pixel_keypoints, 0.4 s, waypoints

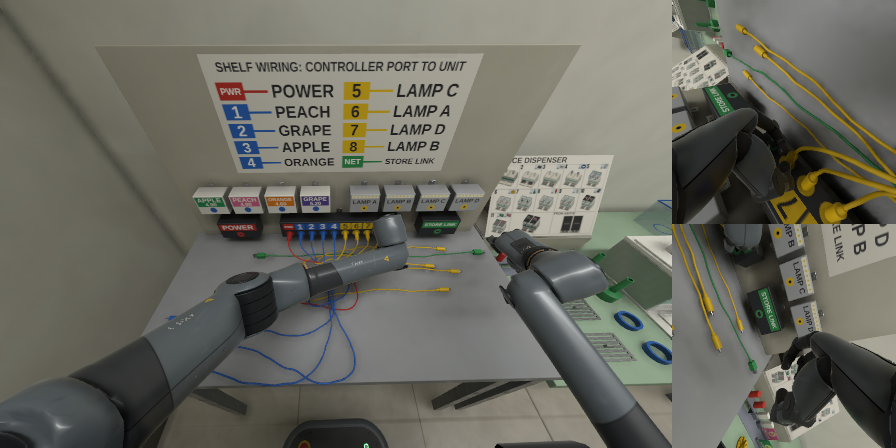R 453 88 590, 52 38 76, -24 -79 56, 16, tips 17 24 107, 26 68 109, 6 44 75, -13 41 67. L 152 32 769, -36 -9 93, -91 -19 -38, 1, tips 16 -30 110, 24 -51 107, 6 -45 63, -14 -43 56. Base. Camera 617, 0 -72 -70

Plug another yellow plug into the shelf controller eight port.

R672525504674558499663537507t500499500i500500500m500500500r500500500 L564521502541513504543513499t505475485i499516490m500500500r500500500 B500500501
